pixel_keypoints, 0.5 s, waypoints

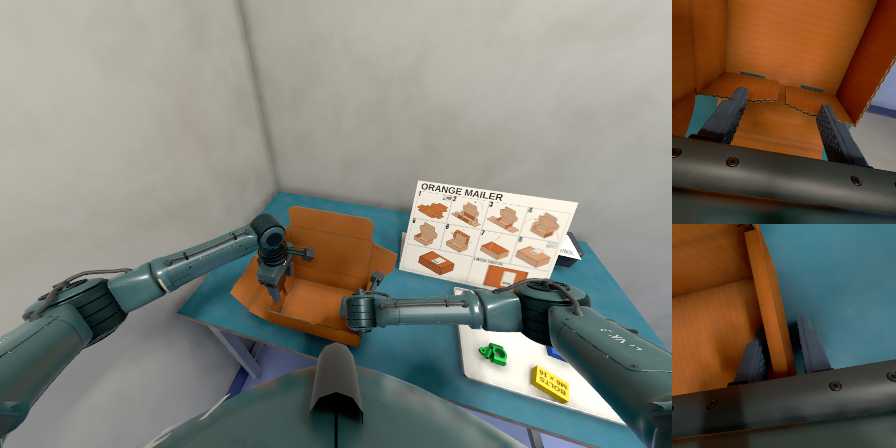R 81 246 633, 15 35 93, 96 16 -21, 28. L -150 169 630, 0 74 67, -26 65 -71, 71. Base. Head 0 42. Camera 628, 0 -74 -67

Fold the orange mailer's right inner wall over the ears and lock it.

R526629506519625505536631505 L425520449431588454438550453 B500500500 E501500
